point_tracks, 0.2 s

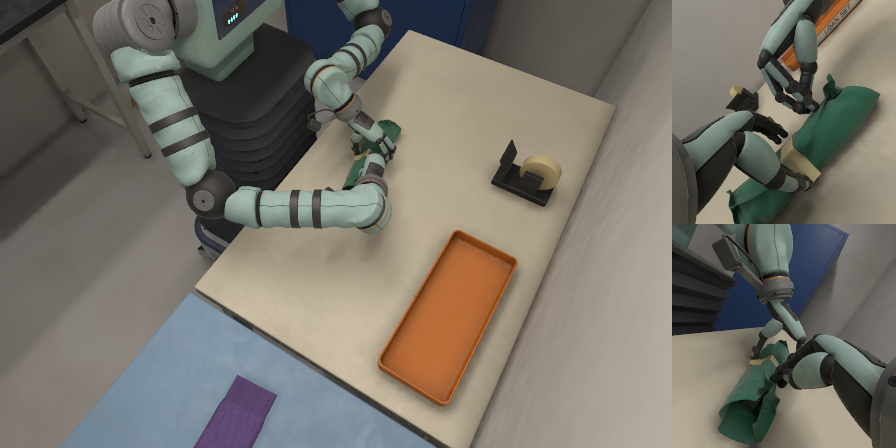R 67 -115 1056, -9 3 100, 40 -91 7, 0, tips 11 49 100, 17 34 102, 3 39 105. L 81 -157 1105, 11 56 82, -90 -29 32, 58, tips 12 -4 104, 18 -75 105, 3 -74 105. Base. Camera 883, -1 -52 -85
0: (375.0, 161.7, 0.937)
1: (363.6, 174.4, 1.055)
2: (367.2, 166.2, 1.057)
3: (0.011, 0.049, 0.100)
4: (0.017, 0.034, 0.102)
5: (0.003, 0.039, 0.105)
10: (367.5, 115.7, 1.006)
11: (354.9, 150.5, 1.117)
12: (386.4, 159.0, 1.092)
13: (0.012, -0.004, 0.104)
14: (0.018, -0.075, 0.105)
15: (0.003, -0.074, 0.105)
base: (0.000, 0.000, 0.000)

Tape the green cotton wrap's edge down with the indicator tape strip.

0: (375.0, 161.6, 0.937)
1: (363.6, 174.4, 1.055)
2: (367.2, 166.2, 1.057)
3: (0.018, 0.075, 0.079)
4: (0.013, 0.013, 0.087)
5: (0.005, 0.026, 0.096)
10: (368.9, 117.3, 1.006)
11: (356.0, 151.5, 1.116)
12: (384.4, 159.9, 1.095)
13: (0.012, -0.010, 0.104)
14: (0.018, -0.069, 0.105)
15: (0.003, -0.068, 0.105)
